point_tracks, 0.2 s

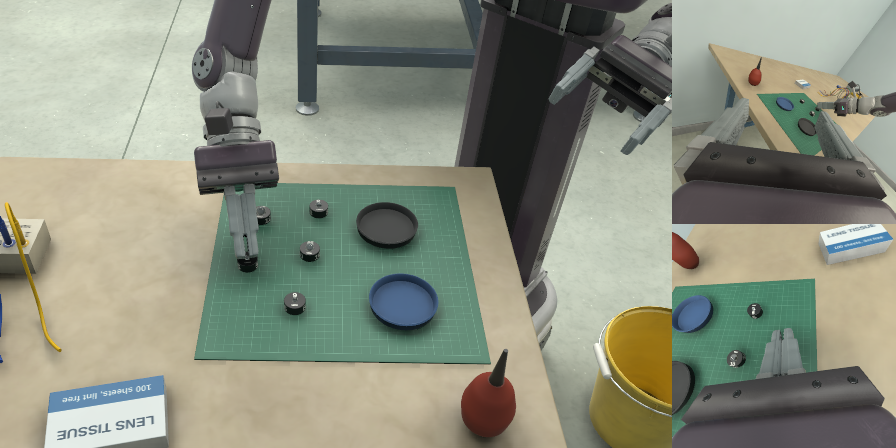R -107 28 822, 13 98 -13, -98 11 -17, 4. L 313 -130 829, -67 58 -46, -73 -62 28, 94. Camera 1464, 3 -73 -68
0: (233.4, 148.8, 0.837)
1: (255.0, 245.3, 0.824)
2: (235.1, 247.6, 0.820)
10: (642.2, 66.4, 0.883)
11: (556.4, 87.5, 0.844)
12: (635.9, 142.5, 0.813)

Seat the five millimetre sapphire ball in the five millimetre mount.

0: (233.9, 149.1, 0.837)
1: (268.0, 244.2, 0.826)
2: (222.8, 249.5, 0.817)
10: (642.0, 66.4, 0.884)
11: (556.3, 87.5, 0.845)
12: (635.8, 142.5, 0.813)
